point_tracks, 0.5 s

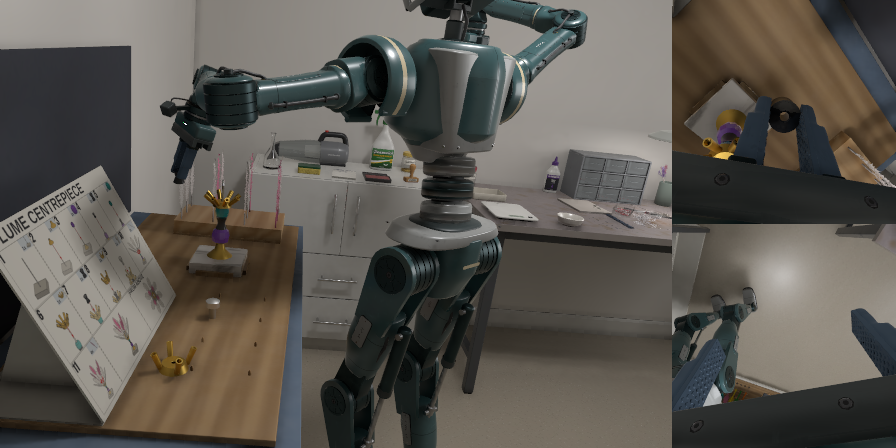R 408 -466 1792, -11 95 30, 74 -12 66, 110. L -349 -119 1285, -39 89 25, -59 -44 68, 23. Base. Camera 548, 11 -95 -30
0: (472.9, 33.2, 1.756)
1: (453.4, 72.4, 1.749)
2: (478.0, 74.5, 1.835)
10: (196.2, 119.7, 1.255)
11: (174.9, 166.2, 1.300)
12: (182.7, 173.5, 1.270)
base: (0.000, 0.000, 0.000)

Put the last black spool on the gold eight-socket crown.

0: (473.0, 33.0, 1.756)
1: (453.5, 72.3, 1.748)
2: (478.1, 74.4, 1.834)
10: (236.8, 105.7, 1.286)
11: (216.3, 155.3, 1.300)
12: (221.7, 157.5, 1.288)
